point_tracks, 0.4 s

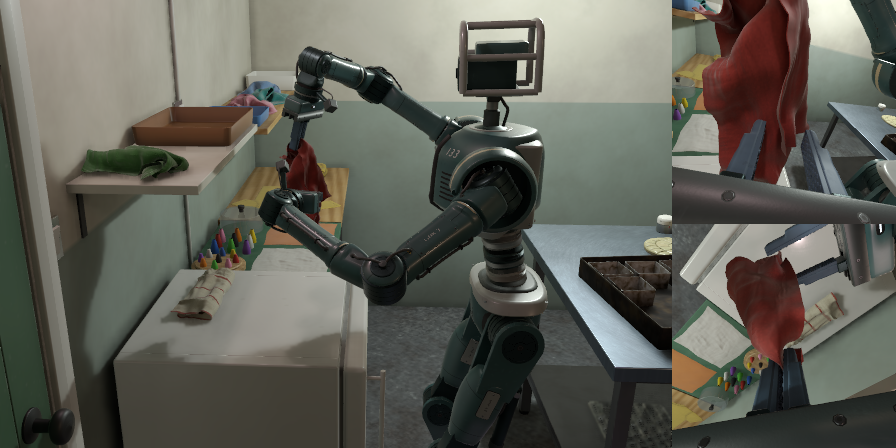R -100 -197 1629, -24 88 41, -53 24 -82, 2. L -64 -70 1619, 33 -17 93, 94 10 -31, 38. Base. Camera 773, 0 -95 -32
0: (305.4, 97.2, 1.579)
1: (297.1, 142.9, 1.638)
2: (292.0, 144.2, 1.620)
10: (290.2, 201.4, 1.507)
11: (320.1, 195.7, 1.610)
12: (298.3, 193.7, 1.628)
base: (0.000, 0.000, 0.000)

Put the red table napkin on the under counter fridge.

0: (305.3, 97.2, 1.579)
1: (296.9, 143.0, 1.637)
2: (292.2, 144.1, 1.621)
10: (290.4, 201.2, 1.508)
11: (320.2, 195.6, 1.611)
12: (298.4, 193.6, 1.629)
